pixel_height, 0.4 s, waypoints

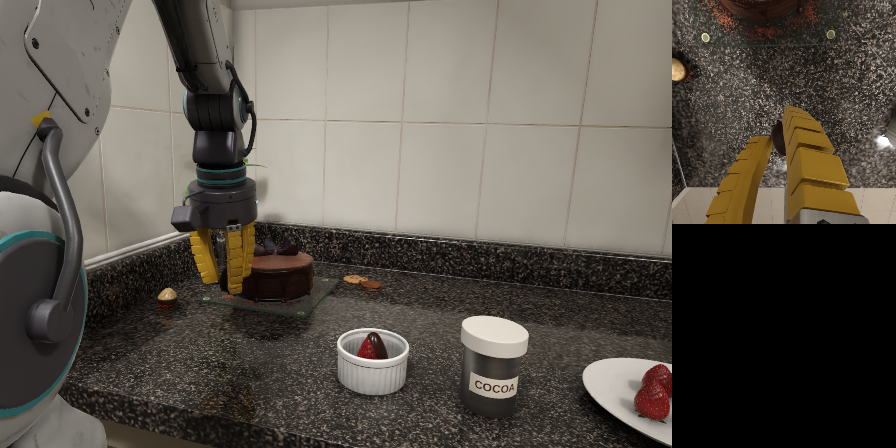R -147 205 598, 1 98 17, 100 0 -4, 27. Camera 297, 1 19 98, 100 -3 0

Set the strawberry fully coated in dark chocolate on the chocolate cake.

R274246111502507500496
